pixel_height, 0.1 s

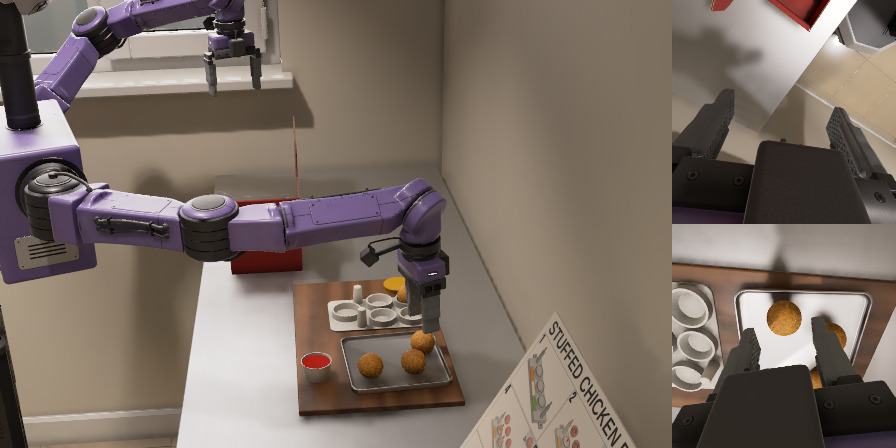R 127 793 1378, 5 100 2, 32 0 -95, 53. L -246 553 2022, 0 100 0, -89 0 -45, 94. Base. Camera 880, -1 41 91, 100 3 0

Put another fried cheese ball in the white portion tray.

R422320079500500500500 L234086327
